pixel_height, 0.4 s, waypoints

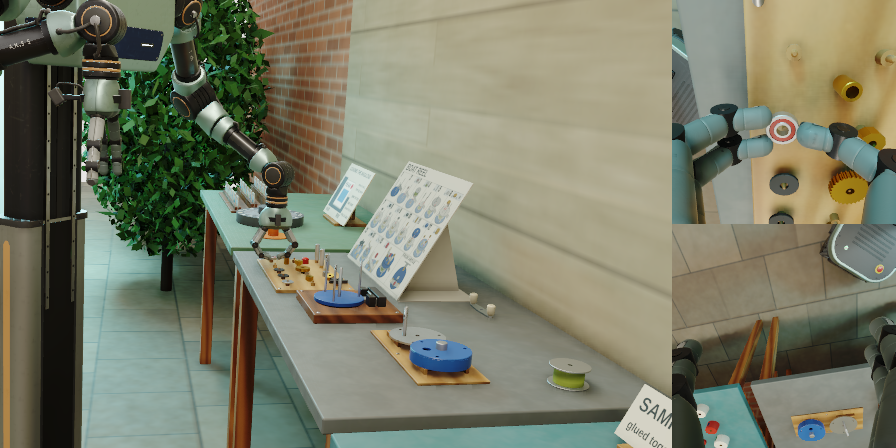R -370 169 1294, 2 100 -1, -9 1 100, 126, tips 0 -75 146, 12 74 147, -12 74 147. L -138 489 2129, 0 100 0, 97 0 24, 16, tips 0 18 129, 12 -16 130, -12 -15 130. Base. Camera 519, 1 18 98, 100 -7 0

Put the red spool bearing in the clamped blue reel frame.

R101170349500500500500t500500500i500500500m500500500 L287253065500490500496t500498500i500502500m500502499 B500500500
